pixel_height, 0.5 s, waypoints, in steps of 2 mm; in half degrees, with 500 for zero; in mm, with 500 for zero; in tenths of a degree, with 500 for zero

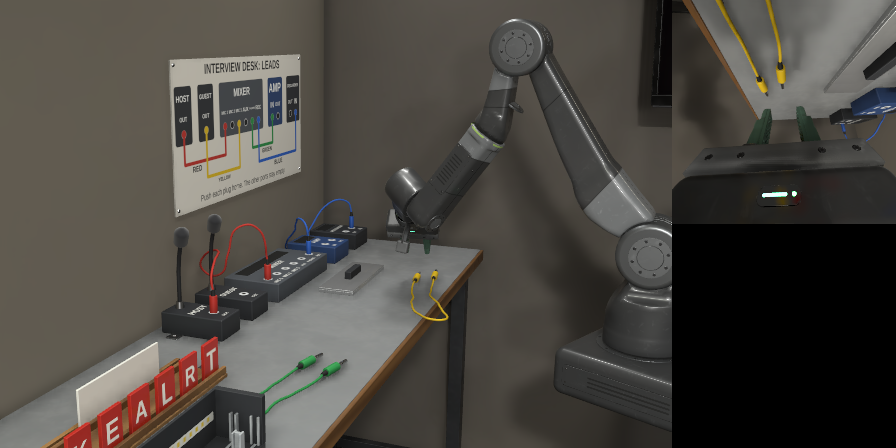R 185 460 1767, 17 71 69, -97 0 24, 35. Base. Camera 1342, 0 22 97, 100 0 0

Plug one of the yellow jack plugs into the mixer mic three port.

R415274409500502500500 B500500500
